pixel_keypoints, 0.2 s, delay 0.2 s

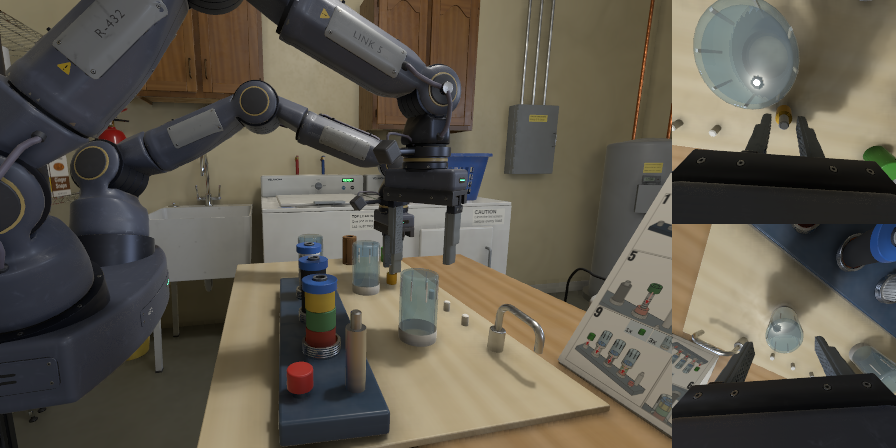R 128 39 527, 0 98 17, -73 -12 67, 78. L 126 91 791, 0 98 17, -28 -17 94, 32. Base. Camera 280, 0 -99 -17

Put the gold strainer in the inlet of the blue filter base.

R587417500 L556480501553557482557561520 B500500500
